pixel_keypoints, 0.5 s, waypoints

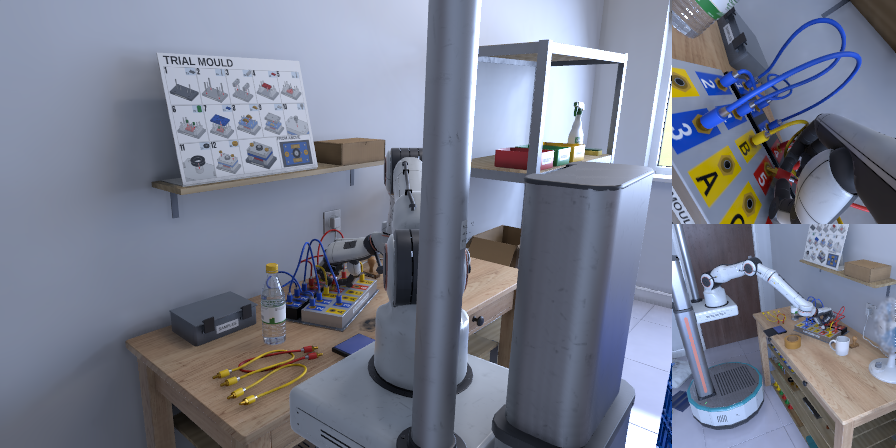R -8 193 1618, -21 74 64, -96 -28 2, 0, tips 24 49 154, 26 80 157, 9 61 101, -14 57 90, -30 56 81. Base. Camera 641, 0 -97 -25

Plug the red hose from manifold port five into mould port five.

R503549495501587498492584497t502512494i503488493m500500491r500501492l500502495
